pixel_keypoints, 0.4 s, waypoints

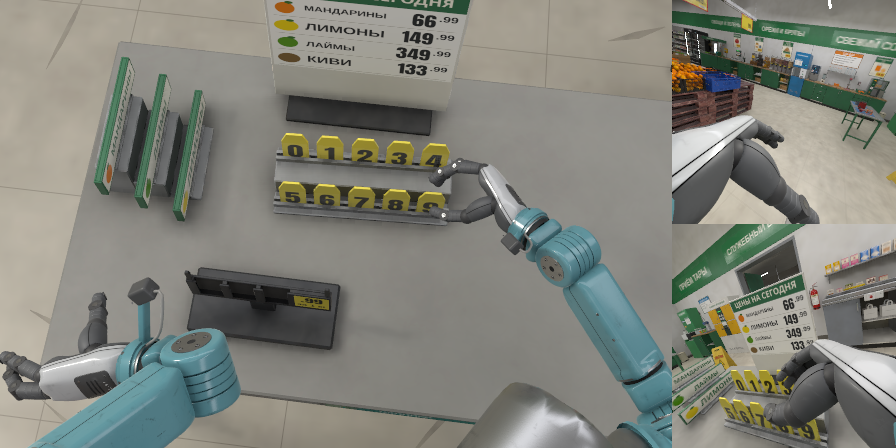R 156 -44 1355, -86 8 51, 8 -96 27, 35, tips 15 21 125, 21 71 126, 4 71 125. L -315 121 1004, -48 -38 79, 79 -57 21, 96, tips 15 12 123, 21 -106 124, 4 -106 125. Base. Camera 1440, 0 -35 -94

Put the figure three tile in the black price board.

R651367513579401517582364516t500507499i500492499m500495499 B500500500
